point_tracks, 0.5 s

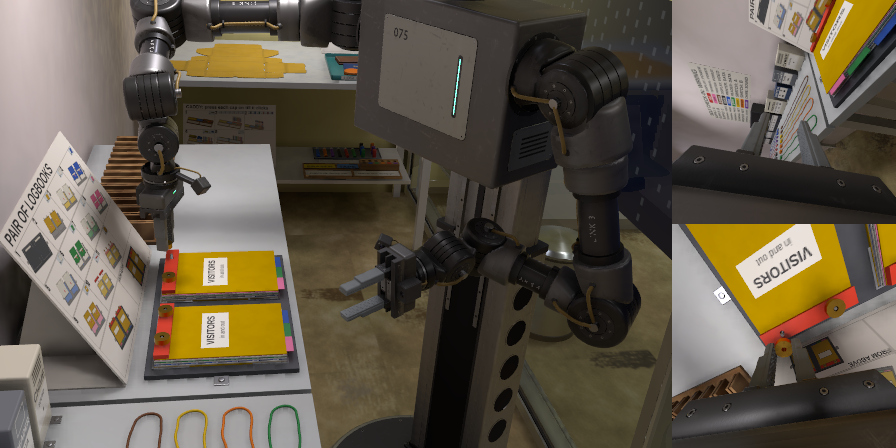R -326 32 1420, -5 89 46, -14 45 -88, 22. L 21 123 1182, -82 31 -48, 3 86 50, 40. Base. Camera 1616, 5 -89 -46
0: (160.5, 182.3, 1.365)
1: (168.0, 234.5, 1.439)
2: (160.5, 244.9, 1.401)
10: (406.8, 274.4, 1.239)
11: (348.8, 315.5, 1.197)
12: (347.8, 285.0, 1.167)
base: (0.000, 0.000, 0.000)

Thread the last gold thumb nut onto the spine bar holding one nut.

0: (166.1, 186.9, 1.368)
1: (172.0, 240.0, 1.437)
2: (167.3, 248.0, 1.409)
10: (406.8, 274.4, 1.240)
11: (348.7, 315.5, 1.197)
12: (347.8, 284.9, 1.167)
